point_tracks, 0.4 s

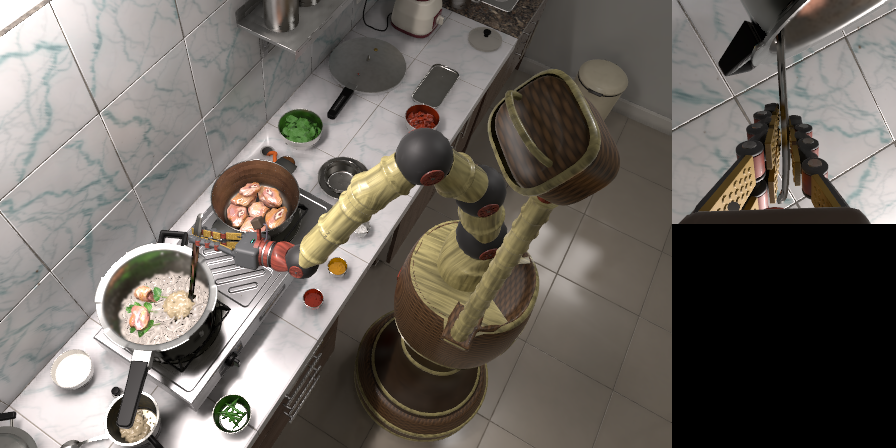R -342 34 1429, -95 -20 25, -31 48 -82, 8. Base. Camera 1618, 4 -52 -85
0: (240.7, 246.8, 1.399)
1: (199.5, 234.1, 1.441)
2: (193.8, 239.6, 1.418)
base: (0.000, 0.000, 0.000)

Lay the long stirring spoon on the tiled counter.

0: (240.7, 246.8, 1.399)
1: (198.7, 234.9, 1.437)
2: (194.6, 238.9, 1.421)
